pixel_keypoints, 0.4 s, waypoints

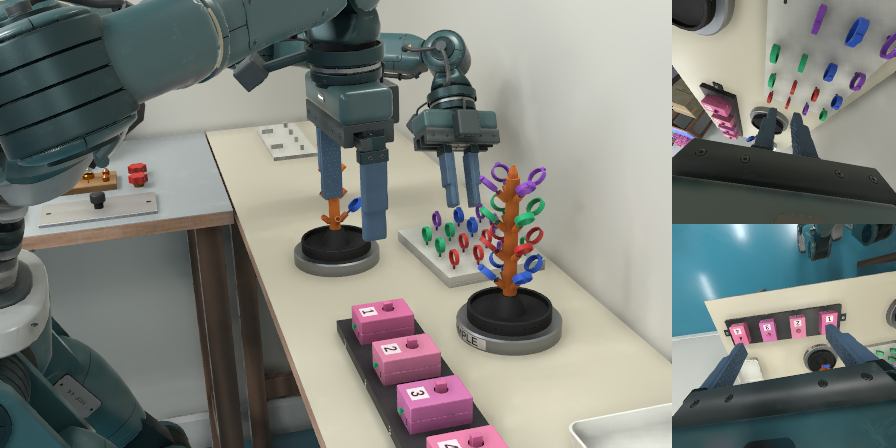R 15 -18 821, 5 93 37, -31 -34 89, 110. L 175 -36 1197, 8 98 -20, 95 -2 31, 21. Base. Camera 515, -5 -93 -37

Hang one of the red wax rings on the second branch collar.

R509283500 L625356517658473520632480522 B500500500
